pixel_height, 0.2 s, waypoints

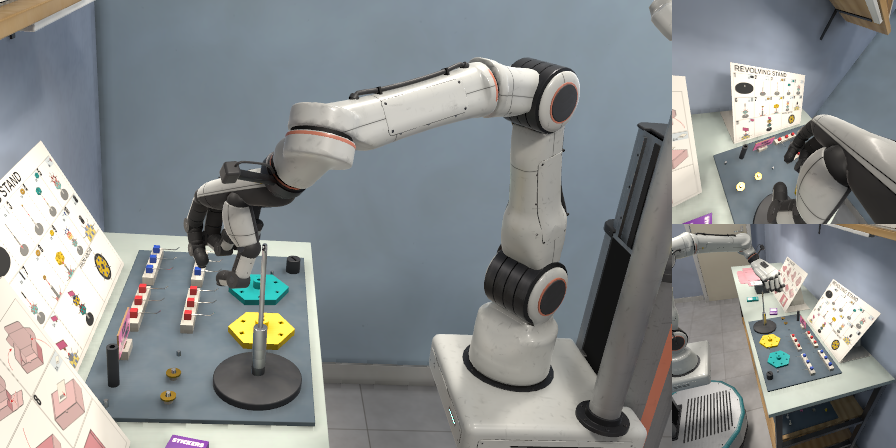R -137 500 925, -16 98 -8, -63 -4 78, 22, tips 23 35 156, 24 95 156, 9 62 106, -14 57 94, -31 56 84. Base. Camera 721, 4 40 92, 100 -9 0

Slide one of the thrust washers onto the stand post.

R196293195498505502495t500501500i500495498m500500499r500500499l501500500 B500500500
